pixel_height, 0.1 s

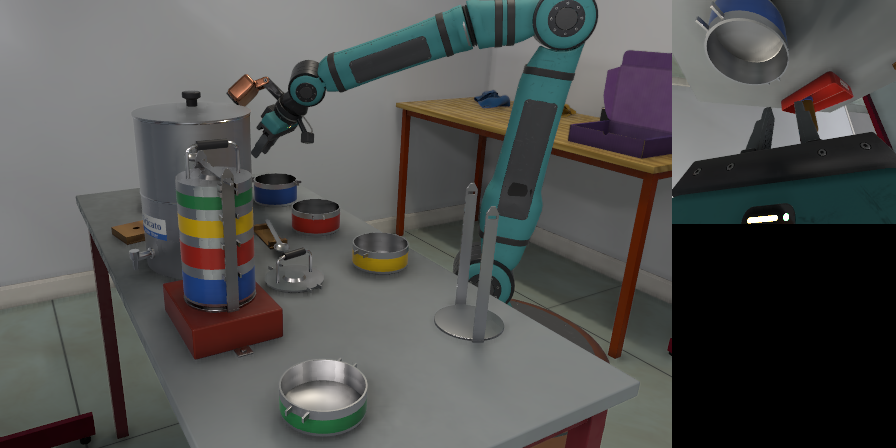R -181 340 1449, -54 78 32, -45 5 -89, 30. Camera 481, 1 34 94, 100 -2 0

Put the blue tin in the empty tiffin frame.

R260162114499513509500
